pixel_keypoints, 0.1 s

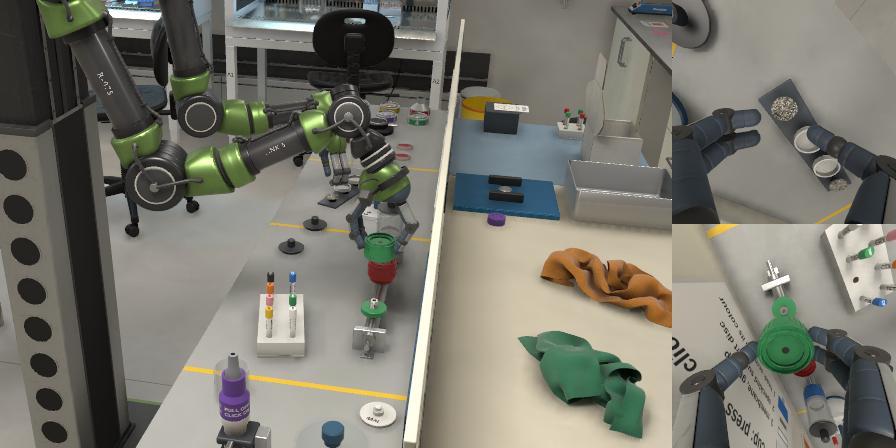R 81 33 1352, -3 90 43, -91 -20 35, 49, tips 0 -33 145, 12 33 147, -12 34 147. L -10 -112 1942, -3 90 44, -38 -42 83, 43, tips 0 31 129, 12 -29 131, -12 -30 131. Base. Camera 1622, 3 -90 -43

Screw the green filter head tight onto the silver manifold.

R547441501557537503529528499t500508499i500492499m500491499 L497368500490426502501442498t500500500i500500500m500500500 B500500500
